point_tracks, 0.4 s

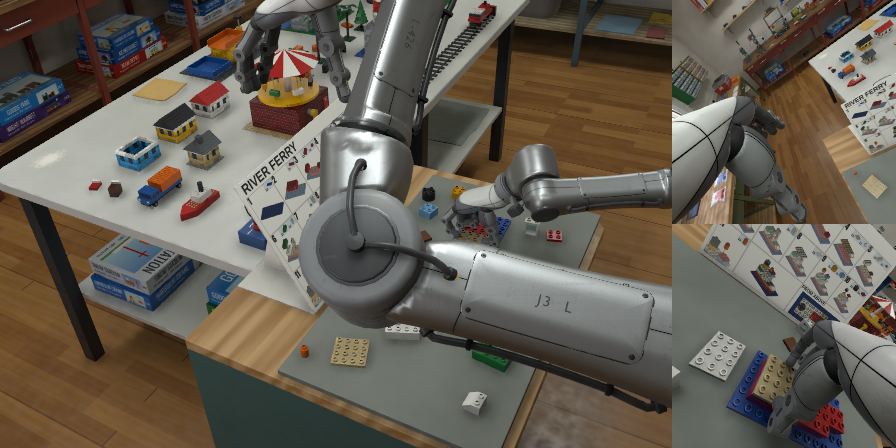R 282 36 1431, 4 79 61, -86 -28 42, 29, tips 15 19 120, 17 81 122, 7 48 68, -11 47 60. L -41 -172 826, 6 80 60, 90 21 -37, 104, tips 9 10 133, 25 -112 135, 6 -113 135, -11 -113 131. Base. Camera 957, -6 -80 -60
0: (473.4, 193.6, 1.358)
1: (479.8, 243.5, 1.421)
2: (457.8, 236.7, 1.441)
3: (0.015, 0.019, 0.120)
4: (0.017, 0.081, 0.122)
5: (0.007, 0.048, 0.068)
6: (-0.011, 0.047, 0.060)
10: (290.9, -17.6, 0.754)
11: (347.4, 88.7, 0.803)
12: (257.3, 75.5, 0.849)
13: (0.009, 0.010, 0.133)
14: (0.025, -0.112, 0.135)
15: (0.006, -0.113, 0.135)
16: (-0.011, -0.113, 0.131)
base: (0.000, 0.000, 0.000)

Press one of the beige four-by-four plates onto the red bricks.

0: (475.5, 204.3, 1.375)
1: (479.0, 252.2, 1.440)
2: (464.2, 247.7, 1.455)
3: (0.016, 0.031, 0.120)
4: (0.019, 0.069, 0.120)
6: (-0.011, 0.046, 0.060)
10: (289.6, -17.4, 0.754)
11: (346.2, 88.9, 0.803)
12: (256.2, 75.7, 0.849)
